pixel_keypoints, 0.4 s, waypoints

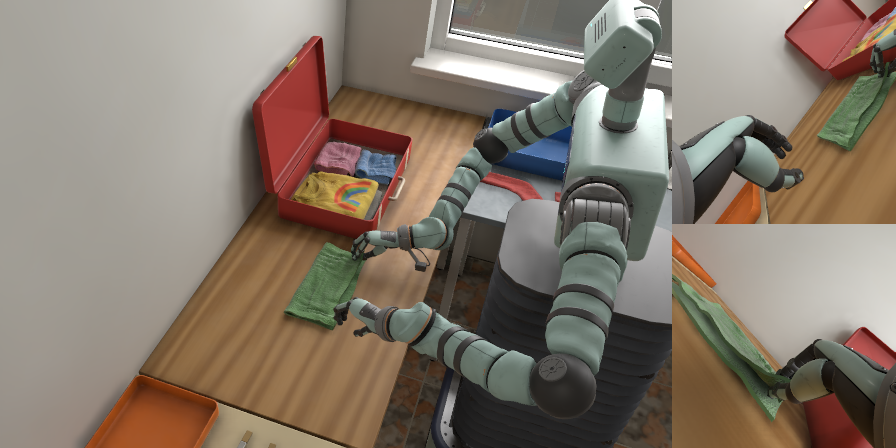R 52 81 1631, -66 55 51, -75 -50 -42, 0, tips 13 30 106, 18 41 105, 4 42 107. L 30 206 1317, -35 53 78, 72 68 -14, 25, tips 12 -20 104, 18 -59 105, 3 -58 105. Base. Camera 1171, 4 -74 -67

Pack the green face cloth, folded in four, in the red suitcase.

R553507499525550500516543498t505537480i496477487m500486492 L536611501t500500500i500500500m500500500 B499500500
